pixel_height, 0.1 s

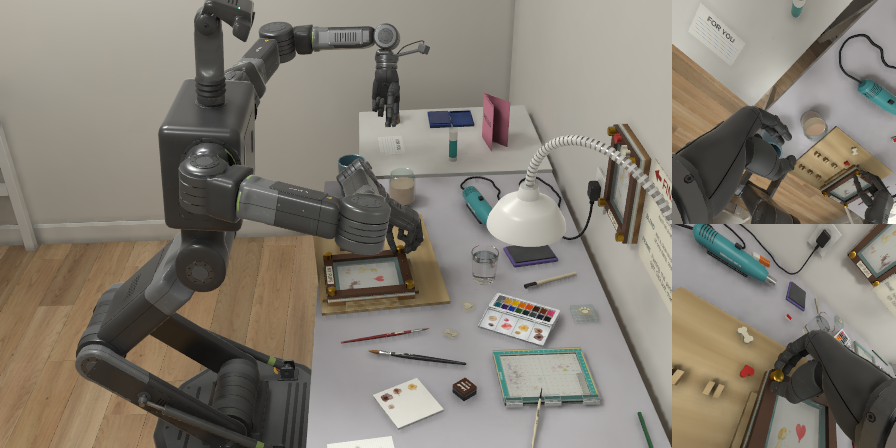R 102 1064 1601, -1 100 0, 100 1 -3, 17, tips 15 25 125, 24 57 125, 6 56 125, -10 42 56, -22 42 51. L 98 915 2006, -12 47 -88, -6 -88 -46, 23, tips 15 -27 124, 24 -66 125, 6 -66 125, -10 -40 66, -21 -39 59. Base. Camera 1117, -3 53 85, 100 5 0

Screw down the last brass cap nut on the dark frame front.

R403245052500500499502t500502499i500502500m500503500r500500500l501499501 L390117202500500500501t500500500m500500500l499500499 B500500500
